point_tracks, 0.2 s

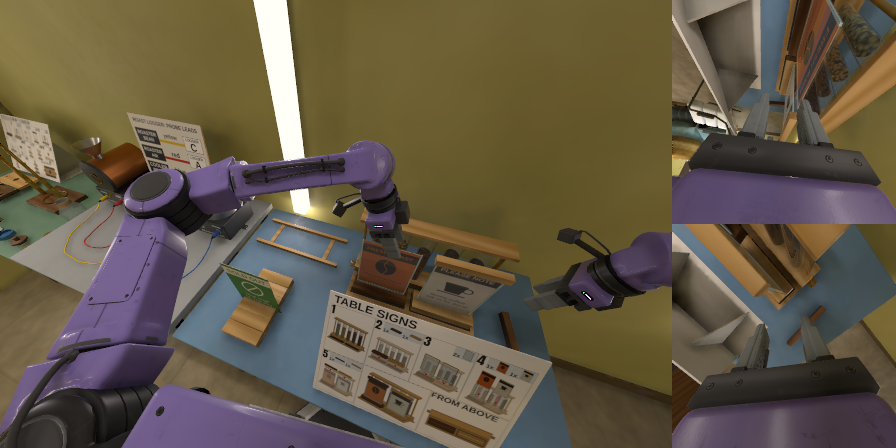R 451 162 498, -21 52 82, 80 -39 46, 45. L 135 48 511, 37 72 59, 33 -70 64, 40. Base. Camera 1475, 0 -68 -73
0: (602.1, 278.4, 0.399)
1: (531.7, 303.9, 0.483)
2: (543.0, 288.0, 0.513)
10: (381.0, 203.6, 0.441)
11: (396.3, 234.4, 0.531)
12: (392.0, 254.3, 0.492)
base: (0.000, 0.000, 0.000)

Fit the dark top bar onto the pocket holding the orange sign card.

0: (589.3, 291.2, 0.427)
1: (526.4, 313.1, 0.514)
2: (543.5, 302.4, 0.535)
10: (342.5, 197.9, 0.443)
11: (363.8, 230.0, 0.533)
12: (356.9, 249.2, 0.494)
